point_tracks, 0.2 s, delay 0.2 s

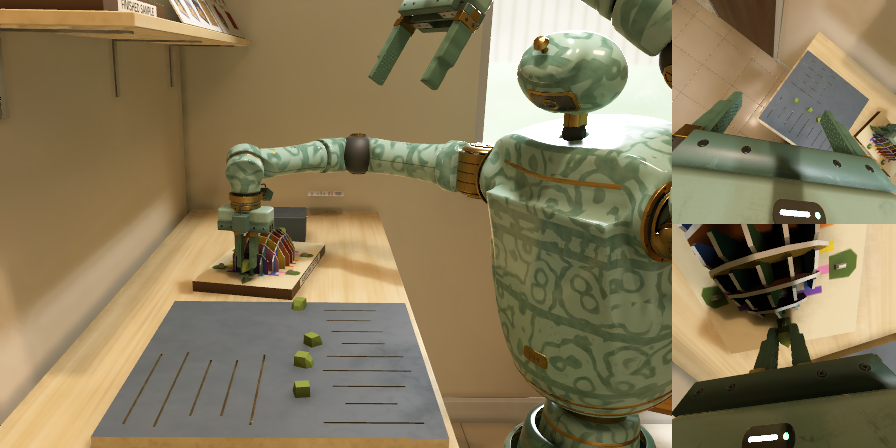R -192 81 1339, -2 96 26, 98 7 -17, 17. L 81 -176 731, -49 87 -1, -43 -24 87, 110. Base. Camera 490, 2 -97 -26
0: (244.8, 206.5, 1.307)
1: (237.8, 259.9, 1.342)
2: (254.1, 261.2, 1.336)
10: (453.9, -14.9, 0.731)
11: (376.9, 72.3, 0.787)
12: (435.3, 75.3, 0.674)
base: (0.000, 0.000, 0.000)

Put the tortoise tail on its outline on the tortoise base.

0: (244.7, 208.1, 1.309)
1: (241.4, 261.6, 1.343)
2: (250.2, 262.4, 1.339)
10: (453.8, -14.9, 0.731)
11: (376.8, 72.3, 0.787)
12: (435.3, 75.3, 0.674)
